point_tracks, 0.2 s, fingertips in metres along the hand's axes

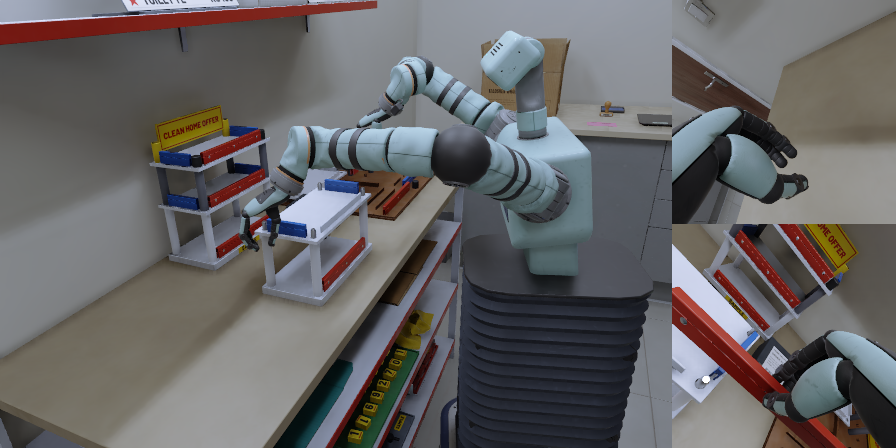R 88 -190 1303, 5 91 42, -90 -14 42, 6, tips 13 30 104, 18 48 106, 3 49 105. L -140 35 970, 4 92 40, 94 -17 29, 18, tips 12 -24 105, 18 -55 106, 3 -55 105. Base. Camera 1507, -5 -91 -40
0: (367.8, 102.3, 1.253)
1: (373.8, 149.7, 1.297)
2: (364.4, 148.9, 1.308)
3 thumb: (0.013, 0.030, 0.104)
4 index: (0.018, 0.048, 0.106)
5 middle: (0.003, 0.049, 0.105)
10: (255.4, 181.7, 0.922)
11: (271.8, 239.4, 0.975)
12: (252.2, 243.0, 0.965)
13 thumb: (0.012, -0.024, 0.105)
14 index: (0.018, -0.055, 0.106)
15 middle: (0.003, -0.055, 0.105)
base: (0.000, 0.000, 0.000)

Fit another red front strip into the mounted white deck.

0: (359.8, 106.3, 1.210)
1: (364.8, 155.2, 1.255)
2: (357.4, 154.5, 1.263)
3 thumb: (0.014, 0.039, 0.101)
4 index: (0.017, 0.041, 0.104)
5 middle: (0.003, 0.046, 0.105)
10: (255.4, 181.8, 0.923)
11: (271.8, 239.5, 0.976)
12: (252.1, 243.1, 0.965)
13 thumb: (0.012, -0.023, 0.105)
